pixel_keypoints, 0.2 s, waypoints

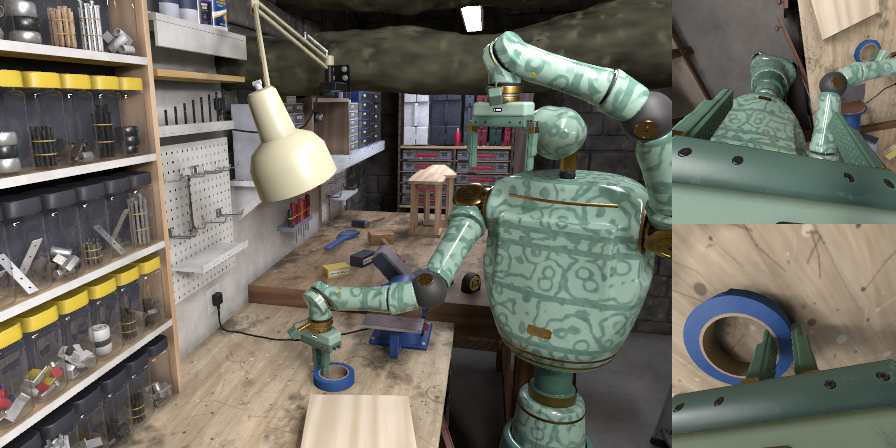R -41 401 1416, 1 97 23, -75 -15 65, 18. L 336 -126 1052, 2 97 23, -75 -14 64, 110. Camera 737, -2 -97 -23

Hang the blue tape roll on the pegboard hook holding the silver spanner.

R483642497487705499480701495 L665318500
